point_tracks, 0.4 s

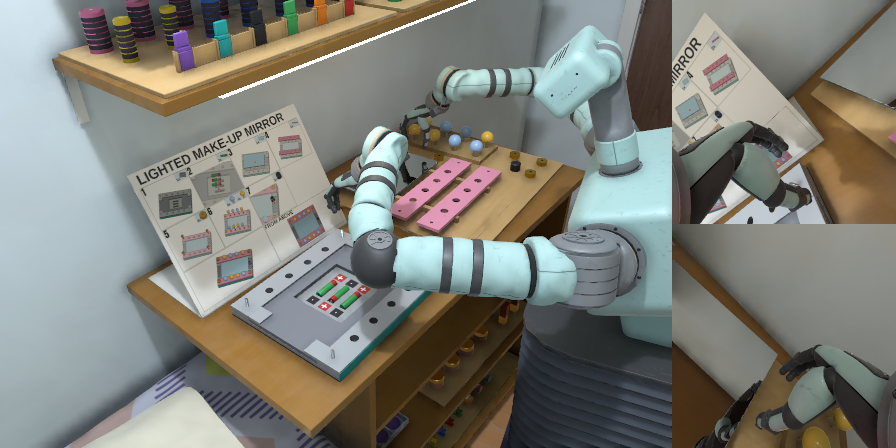R 216 -229 1561, 1 85 53, -74 -35 57, 54, tips 13 6 105, 18 72 105, 3 73 105. L 29 -29 1248, 5 83 56, 84 27 -48, 54, tips 13 -6 104, 18 -73 106, 4 -72 105. Base. Camera 754, -5 -83 -56
0: (416.7, 97.2, 1.497)
1: (424.9, 143.1, 1.540)
2: (402.8, 135.8, 1.582)
3: (0.013, 0.006, 0.105)
4: (0.018, 0.072, 0.105)
5: (0.003, 0.073, 0.105)
10: (346.3, 160.9, 1.182)
11: (362.9, 214.1, 1.231)
12: (334.3, 205.4, 1.266)
13: (0.013, -0.006, 0.104)
14: (0.018, -0.073, 0.106)
15: (0.004, -0.072, 0.105)
base: (0.000, 0.000, 0.000)

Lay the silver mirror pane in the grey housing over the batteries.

0: (416.7, 97.2, 1.498)
1: (425.0, 143.1, 1.540)
2: (402.8, 135.8, 1.583)
10: (350.2, 139.1, 1.278)
11: (365.7, 188.7, 1.330)
12: (339.9, 180.4, 1.367)
14: (0.018, -0.073, 0.105)
base: (0.000, 0.000, -0.001)
